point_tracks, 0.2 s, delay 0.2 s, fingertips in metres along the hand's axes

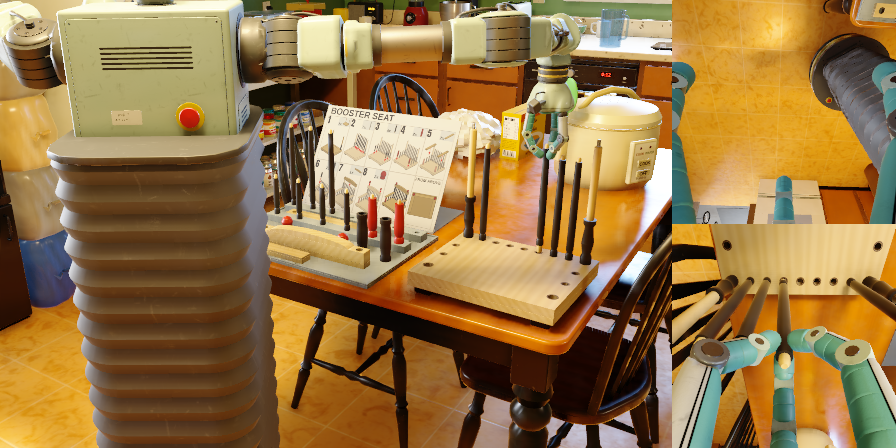R 446 -153 1544, 3 93 36, -41 -32 85, 8, tips 0 -12 145, 11 6 146, -10 6 146. L -546 -400 1736, 2 93 36, 100 -1 -2, 142, tips 0 82 147, 71 -41 147, -71 -41 147. Base. Camera 712, -2 -93 -36
0: (550.2, 94.5, 1.501)
1: (550.1, 152.5, 1.533)
2: (541.4, 149.4, 1.556)
3 thumb: (0.000, -0.012, 0.145)
4 index: (0.011, 0.006, 0.146)
5 middle: (-0.010, 0.006, 0.146)
10: (99.0, 2.5, 1.693)
11: (139.6, 54.5, 1.734)
12: (72.0, 55.5, 1.738)
13 thumb: (0.000, 0.082, 0.147)
14 index: (0.071, -0.041, 0.147)
15 middle: (-0.071, -0.041, 0.147)
base: (0.000, 0.000, 0.000)

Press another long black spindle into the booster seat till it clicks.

0: (550.3, 100.2, 1.504)
1: (549.7, 157.7, 1.537)
2: (541.9, 154.9, 1.558)
3 thumb: (0.000, 0.005, 0.136)
4 index: (-0.012, -0.007, 0.129)
5 middle: (0.011, -0.007, 0.129)
10: (98.8, 2.4, 1.692)
11: (139.5, 54.4, 1.734)
12: (71.9, 55.5, 1.738)
